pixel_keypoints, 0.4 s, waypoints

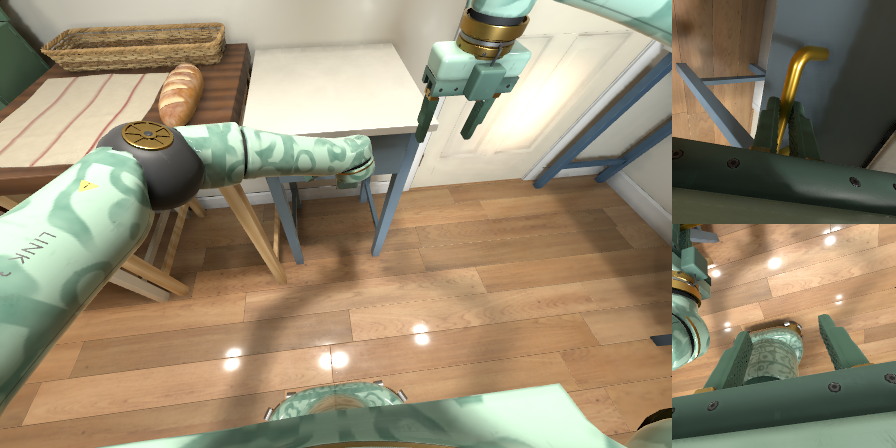R 182 -155 389, 1 54 84, 100 -8 4, 70. L 14 -154 630, -7 -17 98, -8 -98 -17, 12. Base. Head -6 57. Camera 1164, 0 -54 -84

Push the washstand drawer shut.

R644235501 L509407502504400500505429504 B500500500
